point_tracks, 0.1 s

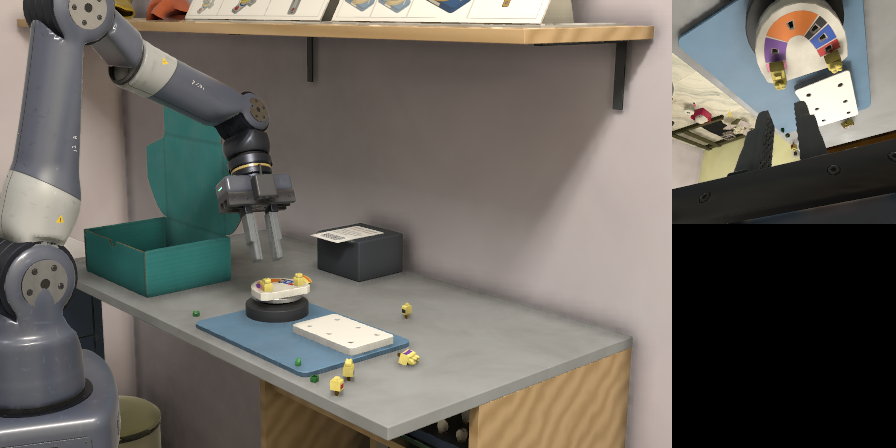R -106 45 1481, 20 95 -24, 88 -6 47, 23. Camera 480, 0 -98 -22
0: (251.8, 178.4, 1.510)
1: (252.7, 253.2, 1.471)
2: (278.3, 251.1, 1.491)

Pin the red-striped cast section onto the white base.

0: (255.4, 178.8, 1.484)
1: (257.7, 255.5, 1.447)
2: (281.4, 253.9, 1.473)
